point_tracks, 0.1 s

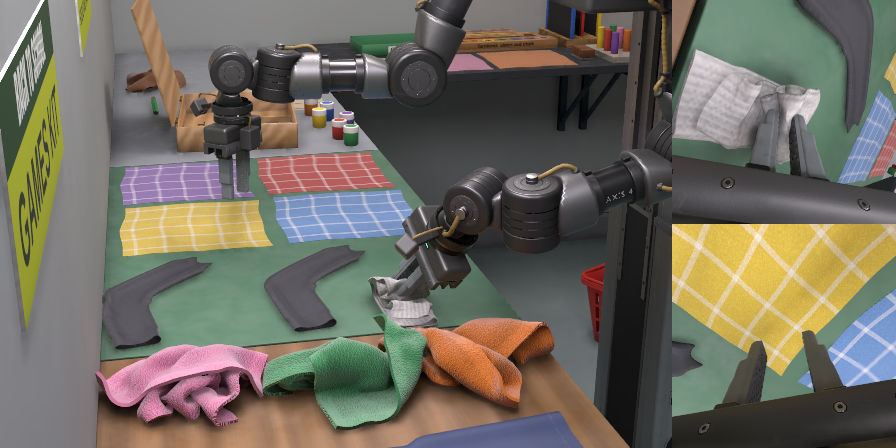R -174 -61 1793, 1 94 34, 48 -30 82, 36. L 99 86 1510, -43 56 71, -32 -83 46, 12. Base. Camera 1437, -1 -94 -34
0: (231.7, 120.1, 1.752)
1: (225.4, 192.1, 1.770)
2: (243.4, 183.2, 1.816)
10: (444.1, 236.5, 1.426)
11: (398.7, 272.5, 1.518)
12: (406.5, 291.4, 1.503)
base: (0.000, 0.000, 0.000)

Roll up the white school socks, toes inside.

0: (231.7, 120.1, 1.752)
1: (225.4, 192.1, 1.770)
2: (243.5, 183.2, 1.816)
10: (444.2, 237.9, 1.425)
11: (398.1, 271.2, 1.519)
12: (408.4, 295.9, 1.500)
base: (0.000, 0.000, -0.001)
